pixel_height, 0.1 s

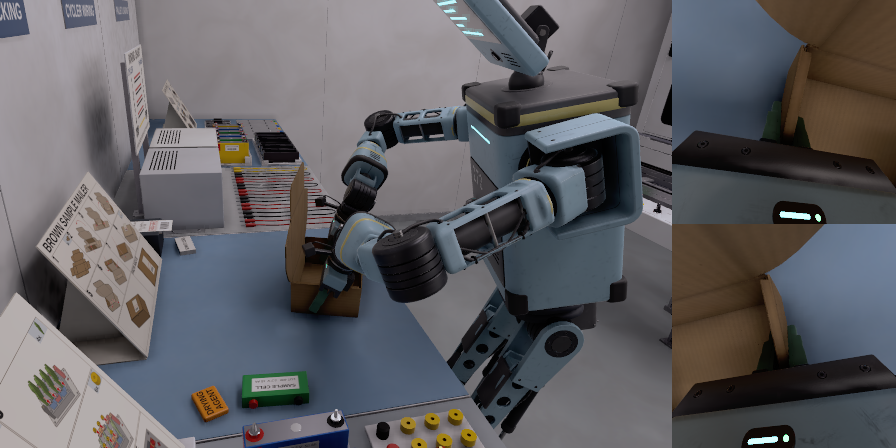R -1 614 1177, -42 91 4, 8 -1 100, 12. L -16 622 938, -42 91 3, 7 0 100, 10. Base. Camera 647, 2 40 92, 100 -5 0

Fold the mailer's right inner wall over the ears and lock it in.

R323258021501500500498 L314306019499500501499 B500500500
